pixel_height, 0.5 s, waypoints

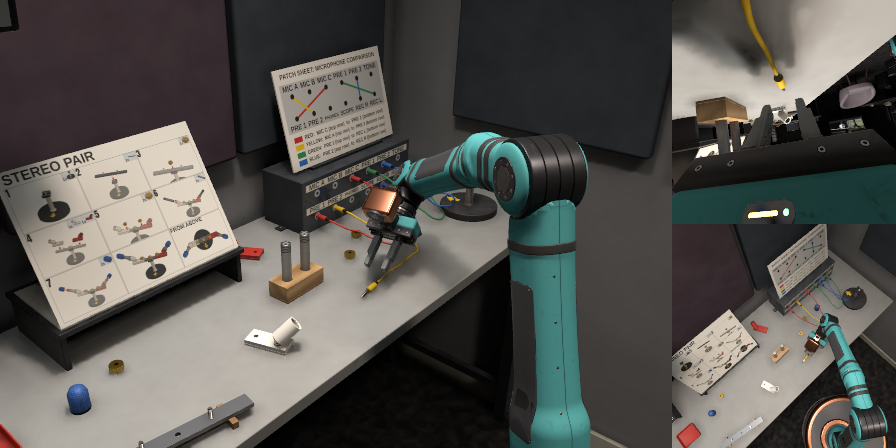R 89 732 1270, -42 61 -68, 85 0 -52, 32. Base. Camera 790, 0 45 90, 100 0 0

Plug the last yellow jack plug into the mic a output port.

R372282016501501499500 B500500500
